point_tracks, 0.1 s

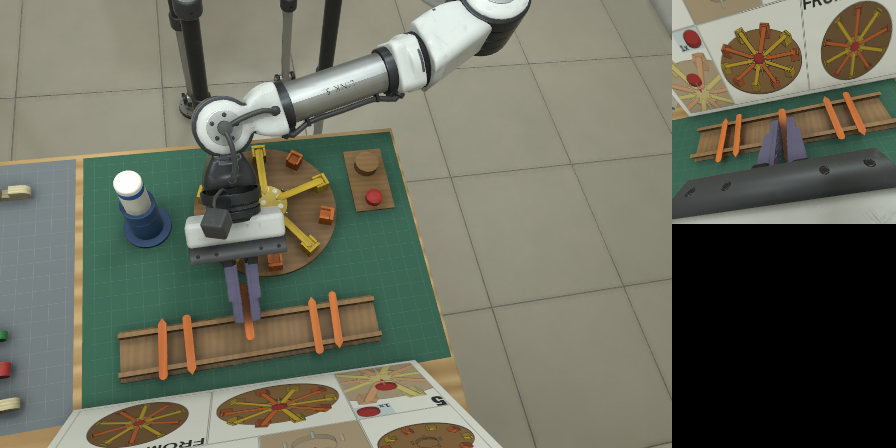R -110 105 650, 8 96 26, -97 13 -19, 9. Camera 694, 12 -43 -90
0: (232.9, 214.2, 0.619)
1: (257.6, 307.0, 0.653)
2: (233.7, 310.9, 0.647)

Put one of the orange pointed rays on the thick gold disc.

0: (246.1, 174.1, 0.635)
1: (267.8, 267.0, 0.668)
2: (246.8, 270.0, 0.663)
